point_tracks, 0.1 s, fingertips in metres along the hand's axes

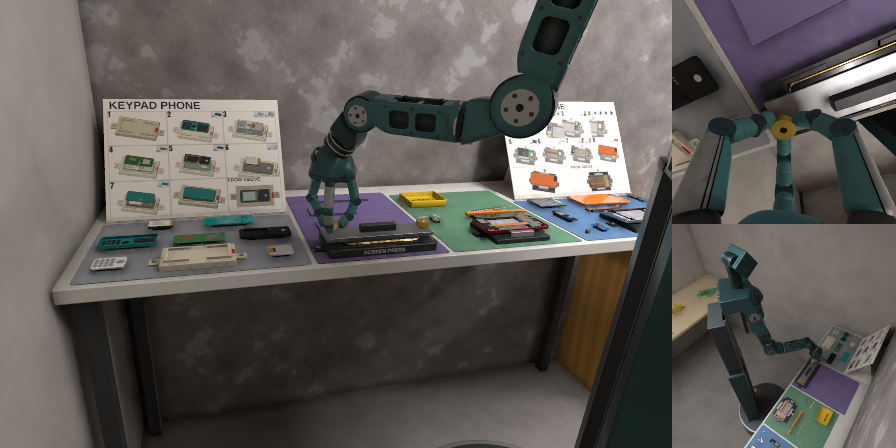R -9 -3 933, -3 93 35, 79 24 -56, 25, tips 0 -21 152, 18 10 152, -18 10 152. Base. Camera 1198, 3 -93 -36
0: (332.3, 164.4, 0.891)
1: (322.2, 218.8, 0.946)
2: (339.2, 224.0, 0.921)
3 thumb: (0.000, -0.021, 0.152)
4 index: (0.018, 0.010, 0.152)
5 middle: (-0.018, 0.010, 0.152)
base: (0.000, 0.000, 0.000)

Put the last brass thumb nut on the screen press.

0: (332.1, 167.5, 0.893)
1: (324.9, 222.4, 0.944)
2: (336.1, 225.9, 0.927)
3 thumb: (0.000, -0.016, 0.150)
4 index: (0.015, 0.006, 0.150)
5 middle: (-0.013, 0.004, 0.149)
